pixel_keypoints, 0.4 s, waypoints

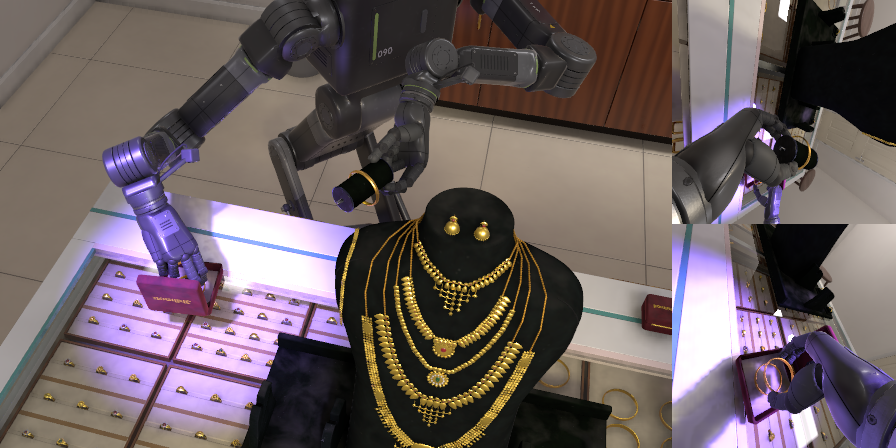R -268 84 1358, -2 68 73, 62 58 -53, 54, tips 15 12 124, 24 80 125, 6 81 125, -10 41 60, -21 41 54. L 73 -85 1232, -69 52 -50, -35 -85 -40, 36, tips 15 -21 124, 24 -72 125, 7 -72 125, -10 -43 56, -22 -42 51. Camera 1111, 1 -68 -73

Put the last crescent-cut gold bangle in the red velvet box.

R343516513344568509362598515t500505500i500498500m500499500r500500500l500500501 L591370500540403502549438498t503464487i498518495m499517494r500501500l500500500
